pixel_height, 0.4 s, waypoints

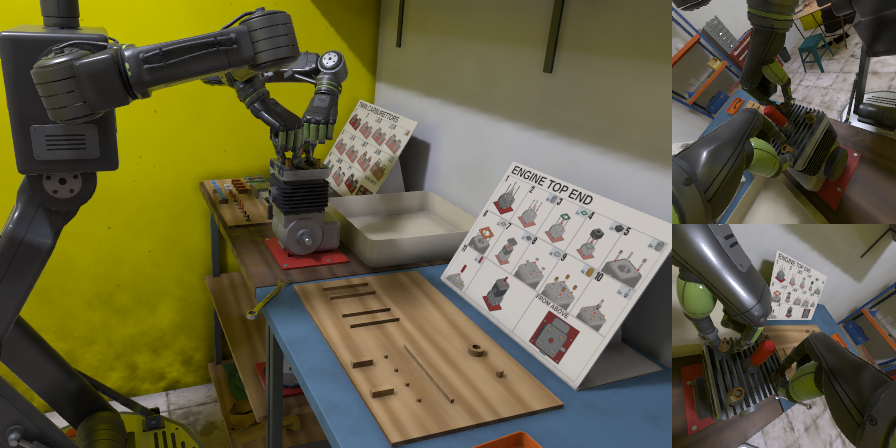R -90 317 1241, 9 100 2, 90 -7 -43, 2, tips 15 35 124, 16 58 126, 6 45 63, -10 42 56, -22 42 51. L -47 322 1332, -6 100 -7, 18 8 98, 1, tips 16 -36 124, 16 -59 126, 7 -45 63, -10 -42 56, -22 -42 51. Base. Camera 559, 2 35 94, 100 -4 0

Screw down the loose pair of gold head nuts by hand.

R287158242500509501499t501511497i502486495m500500500r501499500l501499501 L308151237501510500499t499489496i502513495m500500500r500500500l500500500 B500501500
